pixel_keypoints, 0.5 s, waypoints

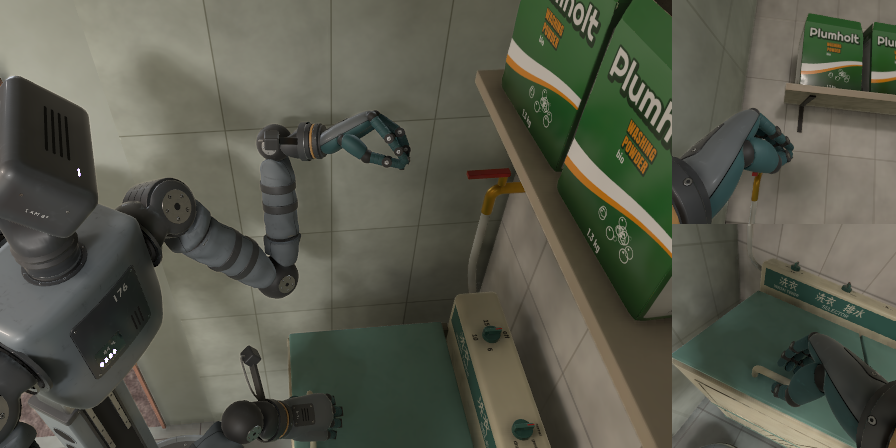R -44 343 1075, -2 37 93, 99 -13 8, 26, tips 15 26 125, 21 67 125, 4 68 125, -13 68 121, -27 70 109. L 103 -103 937, 78 60 -14, -57 79 23, 0, tips 15 -41 124, 21 -51 126, 4 -50 124, -12 -51 122, -27 -53 109. Camera 1881, 0 -69 -73

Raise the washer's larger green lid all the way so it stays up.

R475769523464782519485777520t500500500i500500500m500500500r500500500l500500500 L505338500558412501568393499t501498499i500503499m500501500r500501500l499499500
